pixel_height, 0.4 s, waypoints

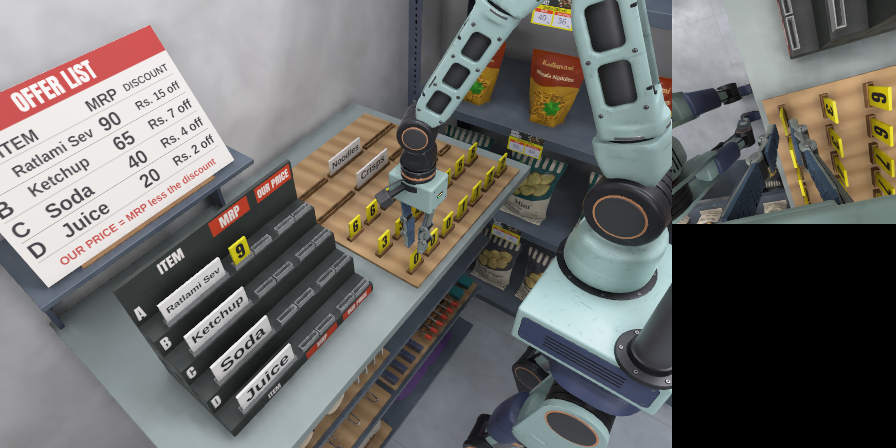R 96 750 689, 0 100 0, -76 0 65, 20. Base. Camera 847, -7 70 71, 100 10 0

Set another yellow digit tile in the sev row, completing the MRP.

R415251061 B500500500
